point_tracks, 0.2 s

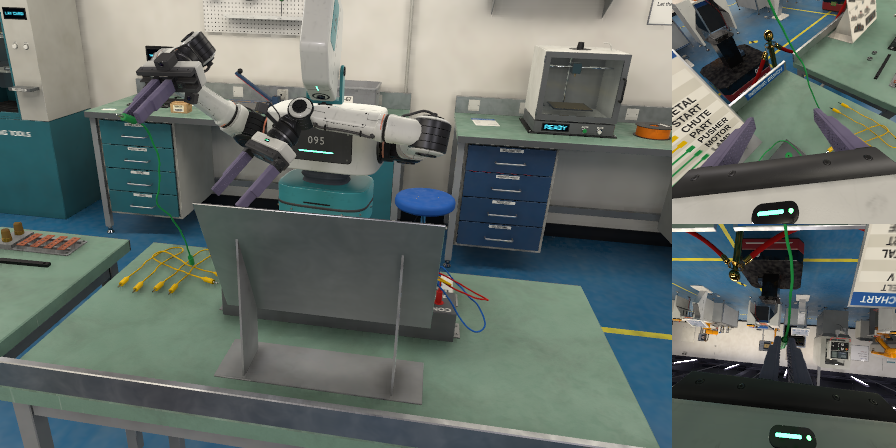R -376 -205 1019, -28 69 -67, 95 10 -30, 12. L -240 -63 1232, -63 76 -18, -60 -33 73, 109. Base. Camera 725, 3 -92 -39
0: (165.9, 80.9, 1.100)
1: (127.3, 113.4, 1.024)
2: (141.9, 114.0, 1.014)
10: (263.4, 156.2, 1.253)
11: (216.4, 187.3, 1.279)
12: (242.6, 203.8, 1.185)
base: (0.000, 0.000, 0.000)

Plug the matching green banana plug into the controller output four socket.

0: (164.7, 72.3, 1.093)
1: (128.4, 104.4, 1.015)
2: (137.4, 104.8, 1.009)
10: (263.5, 156.2, 1.253)
11: (216.5, 187.3, 1.279)
12: (242.7, 203.8, 1.185)
